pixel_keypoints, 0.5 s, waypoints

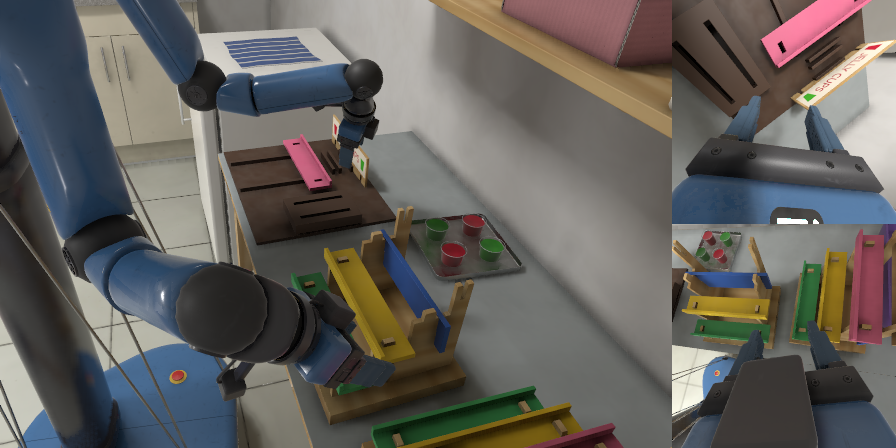R 29 147 610, 56 34 76, 56 52 -65, 64. L 36 -169 1211, -8 50 86, 39 -78 49, 64. Base. Camera 738, 5 -80 -60

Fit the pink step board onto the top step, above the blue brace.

R462658501505653501546725501 L491339564496361560465382571 B500500500
